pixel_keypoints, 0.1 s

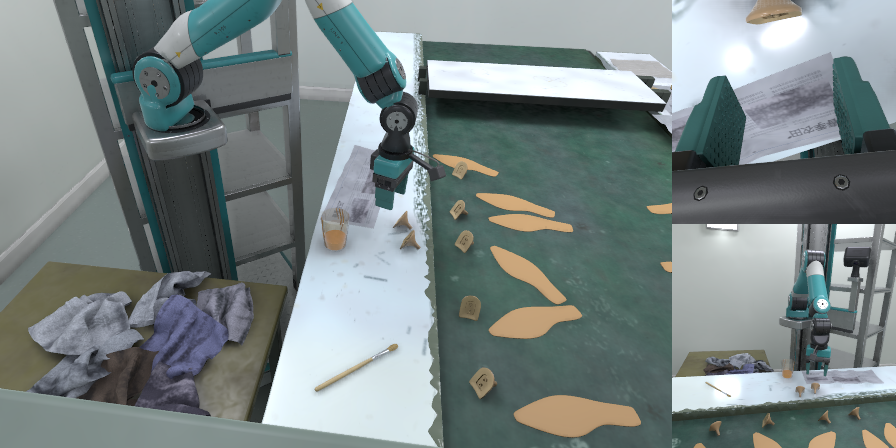R 120 -64 1012, -1 79 61, -48 53 -70, 59. Camera 637, 1 -79 -61

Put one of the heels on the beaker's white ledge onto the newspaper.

R562388502
